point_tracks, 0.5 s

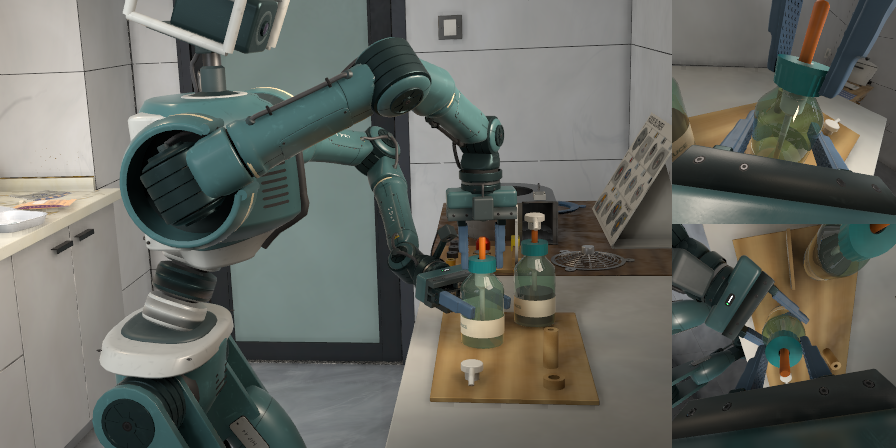R 241 61 1547, 5 98 21, 100 -3 -7, 45. L 249 136 1556, 56 31 -77, -83 15 -54, 69. Base. Camera 557, -5 -97 -22
0: (479.8, 188.3, 1.522)
1: (461.2, 260.5, 1.550)
2: (500.8, 259.3, 1.545)
10: (438.6, 279.3, 1.648)
11: (465.0, 310.4, 1.532)
12: (504.8, 299.5, 1.580)
base: (0.000, 0.000, 0.000)

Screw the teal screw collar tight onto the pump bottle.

0: (480.1, 187.9, 1.523)
1: (457.0, 260.0, 1.553)
2: (505.7, 258.7, 1.545)
10: (437.4, 279.7, 1.647)
11: (467.2, 310.1, 1.533)
12: (503.3, 299.6, 1.579)
